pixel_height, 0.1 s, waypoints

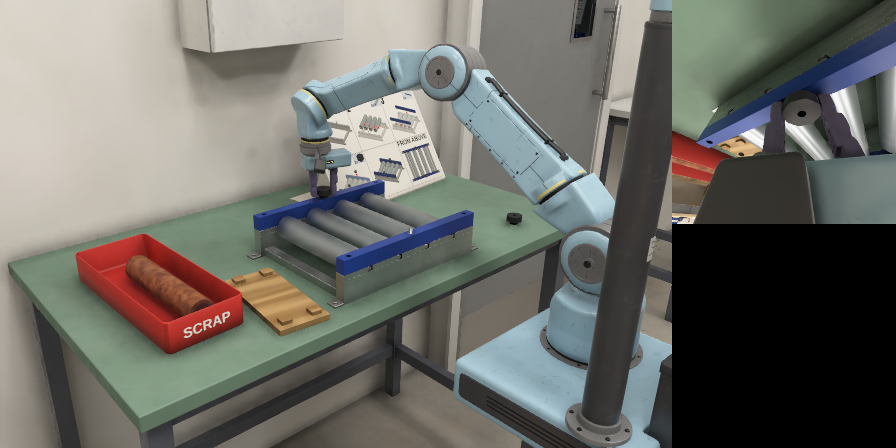R -47 481 1367, 0 100 0, 94 0 35, 34. Base. Camera 589, 0 38 93, 100 1 0

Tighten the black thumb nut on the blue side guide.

R317186110501604500466 B500500500
